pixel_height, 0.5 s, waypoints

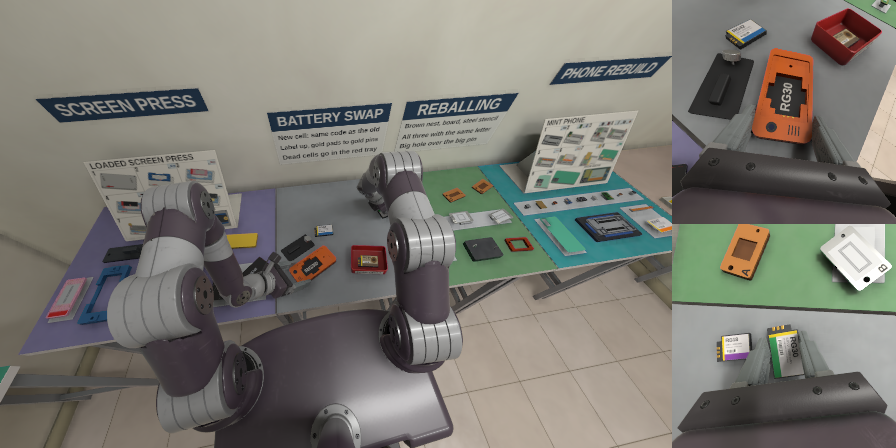R 219 716 590, 50 84 22, 39 1 -92, 42. L -126 715 306, 59 64 49, 63 0 -77, 77. Base. Camera 737, 0 81 58, 100 0 0

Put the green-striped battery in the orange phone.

R389203062503505504492 L298273021500500499490 B500500500
